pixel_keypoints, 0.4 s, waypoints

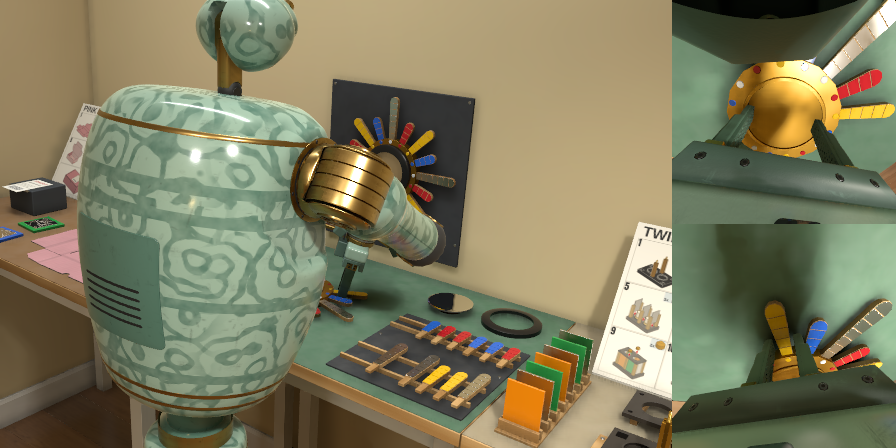R 16 146 1631, -29 90 32, -7 31 -95, 27. L -80 130 1632, -5 95 32, -34 28 -90, 81. Base. Camera 667, 5 -95 -31

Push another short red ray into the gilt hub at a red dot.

R526514493510579491508590495 L465510499454598498473573502 B500500500
